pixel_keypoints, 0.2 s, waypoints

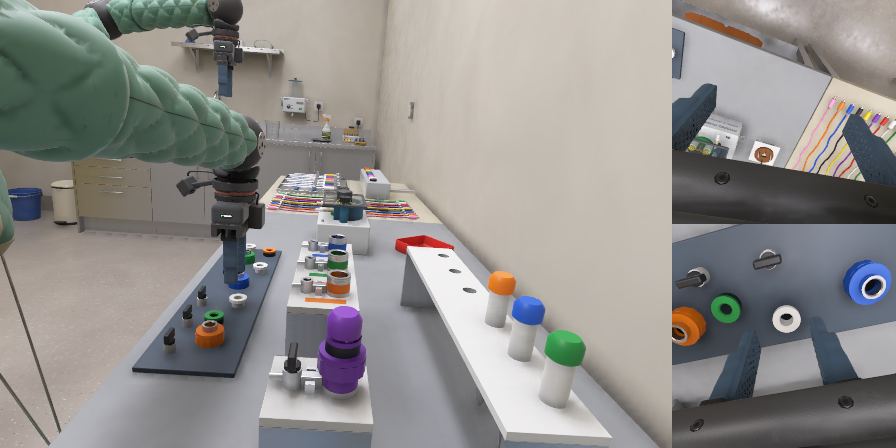R -167 76 677, -7 96 26, 0 -26 96, 43. L -300 -359 1113, -7 96 26, -13 -27 95, 110. Base. Camera 335, 7 -96 -26

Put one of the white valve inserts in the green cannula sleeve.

R400466504 L390231500
